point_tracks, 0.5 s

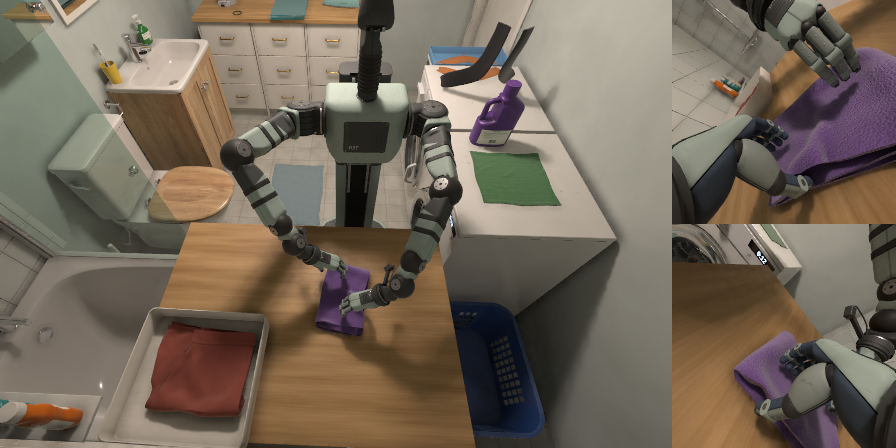R -13 156 1068, 8 59 81, 99 4 -12, 58, tips 13 4 104, 18 75 105, 3 74 105, -10 75 102. L 59 263 995, -15 58 80, 98 -2 19, 57, tips 13 -4 104, 18 -75 105, 3 -75 105, -11 -74 102. Base. Camera 1821, 0 -58 -81
0: (327.8, 250.9, 0.972)
1: (319.8, 268.4, 1.073)
2: (342.5, 269.7, 1.064)
3: (0.013, 0.004, 0.104)
4: (0.018, 0.075, 0.105)
5: (0.003, 0.074, 0.105)
6: (-0.010, 0.075, 0.102)
10: (361.8, 290.6, 0.900)
11: (365.4, 305.4, 1.003)
12: (341.7, 307.1, 0.988)
13: (0.013, -0.004, 0.104)
14: (0.018, -0.075, 0.105)
15: (0.003, -0.075, 0.105)
16: (-0.011, -0.074, 0.102)
base: (0.000, 0.000, 0.000)

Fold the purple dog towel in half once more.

0: (327.3, 250.8, 0.971)
1: (319.3, 268.4, 1.072)
2: (342.0, 269.7, 1.063)
5: (0.003, 0.075, 0.105)
10: (362.3, 290.4, 0.899)
11: (365.9, 305.3, 1.002)
12: (342.1, 306.9, 0.987)
14: (0.017, -0.074, 0.105)
15: (0.003, -0.074, 0.105)
